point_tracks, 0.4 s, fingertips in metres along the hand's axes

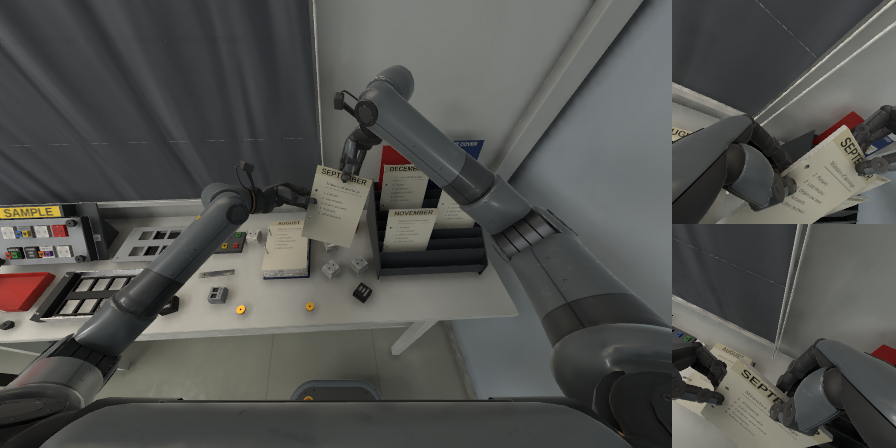R 23 -127 585, -28 87 41, -7 -44 90, 5, tips 17 35 124, 24 57 125, 6 55 124, -13 54 121. L -66 -67 612, 96 22 16, 6 42 -90, 0, tips 16 -37 123, 24 -53 124, 6 -54 124, -13 -53 122. Base. Head 0 50. Camera 722, 0 -64 -77
0: (358.9, 126.3, 0.537)
1: (344.4, 175.5, 0.574)
2: (343.4, 173.2, 0.596)
3 thumb: (0.017, 0.035, 0.124)
4 index: (0.024, 0.057, 0.125)
5 middle: (0.006, 0.055, 0.124)
6 ring: (-0.013, 0.054, 0.121)
10: (266.5, 187.6, 0.592)
11: (310.8, 199.5, 0.603)
12: (311.1, 197.1, 0.621)
13 thumb: (0.016, -0.037, 0.123)
14 index: (0.024, -0.053, 0.124)
15 middle: (0.006, -0.054, 0.124)
16 ring: (-0.013, -0.053, 0.122)
base: (0.000, 0.000, 0.000)
head: (-0.002, 0.880)

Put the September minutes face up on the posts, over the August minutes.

0: (358.9, 126.3, 0.536)
1: (344.7, 176.0, 0.569)
2: (343.2, 172.6, 0.601)
3 thumb: (0.017, 0.030, 0.124)
4 index: (0.025, 0.064, 0.124)
5 middle: (0.006, 0.061, 0.124)
6 ring: (-0.014, 0.063, 0.121)
10: (266.4, 187.6, 0.592)
11: (310.7, 199.4, 0.603)
12: (311.0, 197.1, 0.621)
13 thumb: (0.022, -0.069, 0.108)
14 index: (0.023, -0.035, 0.115)
15 middle: (0.006, -0.046, 0.120)
16 ring: (-0.012, -0.046, 0.119)
